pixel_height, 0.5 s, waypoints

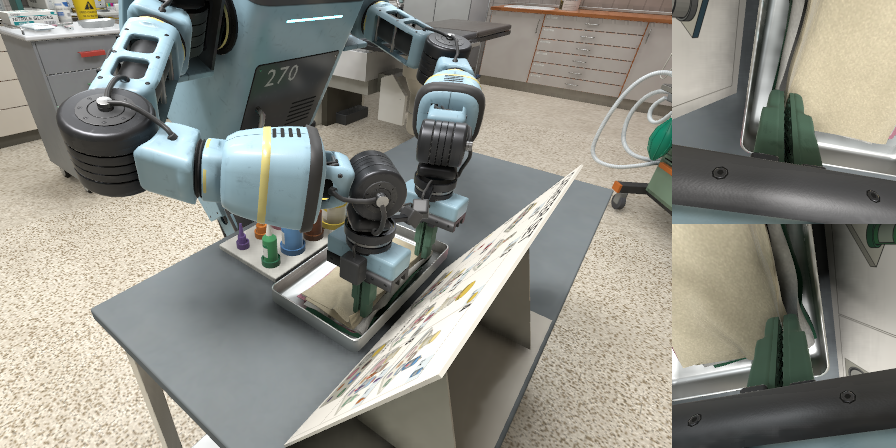R 53 435 445, 0 100 -1, 78 -1 -62, 2. L 173 433 593, 0 100 0, -78 0 63, 3. Base. Camera 472, 1 54 84, 100 -3 0

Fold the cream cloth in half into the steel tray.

R363304041499500501516 L423248043501500500515 B500500500
